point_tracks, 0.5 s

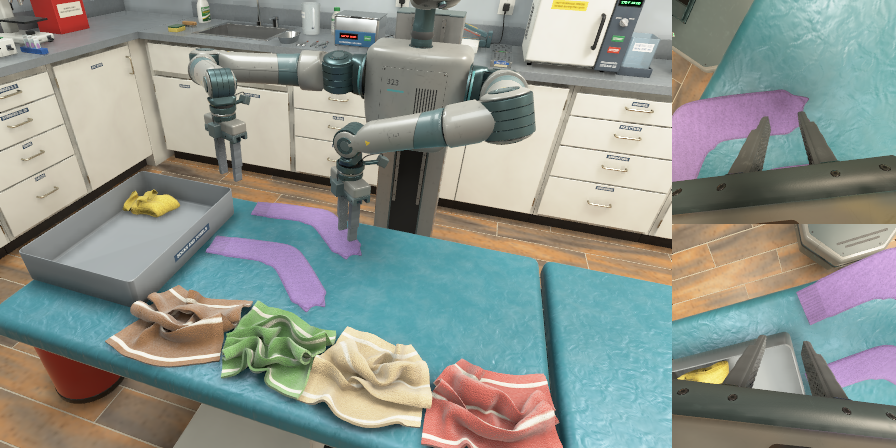R -306 -149 1268, -3 83 56, 75 39 -54, 56. L 30 18 1165, -3 83 56, 45 51 -73, 44. Base. Camera 724, 3 -83 -56
0: (225.1, 132.8, 1.202)
1: (221.6, 167.7, 1.289)
2: (237.8, 176.1, 1.248)
10: (348.3, 190.7, 1.097)
11: (352.0, 236.1, 1.141)
12: (340.9, 223.6, 1.188)
base: (0.000, 0.000, 0.000)

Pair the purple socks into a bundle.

0: (256.3, 146.6, 1.229)
1: (248.8, 182.0, 1.305)
2: (270.1, 186.0, 1.288)
10: (347.4, 194.3, 1.105)
11: (351.1, 239.3, 1.149)
12: (340.1, 226.7, 1.195)
